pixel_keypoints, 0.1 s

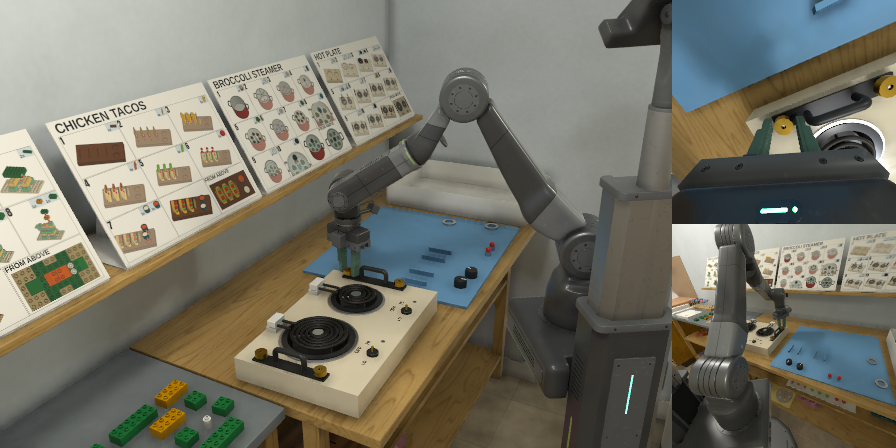R 34 116 1630, 3 92 39, 70 26 -67, 33. Base. Camera 830, -3 -92 -39

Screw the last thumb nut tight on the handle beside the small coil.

R511502500502564494522567506
